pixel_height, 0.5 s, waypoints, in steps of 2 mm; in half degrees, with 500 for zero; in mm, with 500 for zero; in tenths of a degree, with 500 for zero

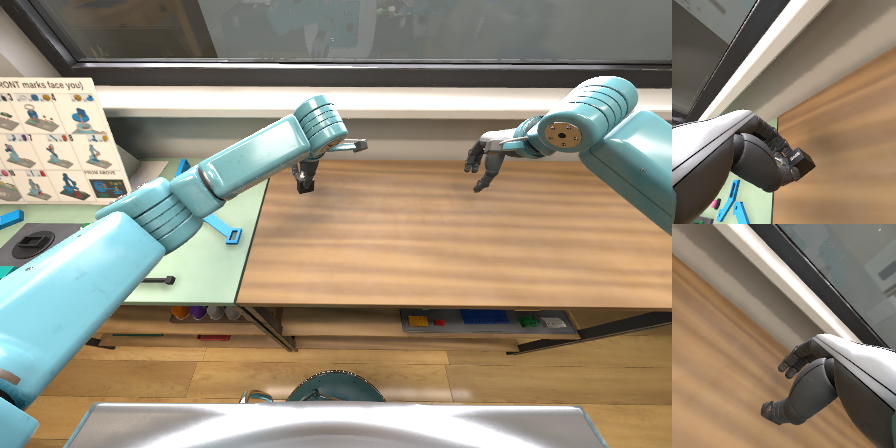R 316 345 389, 0 100 0, 11 0 99, 49, tips 16 14 124, 21 79 126, 4 79 126. L -79 384 424, -11 99 -4, 45 1 -89, 14, tips 14 -31 124, 20 -59 125, 3 -60 125. Base. Camera 1275, 0 80 59, 100 0 0

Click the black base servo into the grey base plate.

R474176465500500500501t500500500i500500500m500500500 L304178445499501499486t504465484i500524489m501510495 B500500500
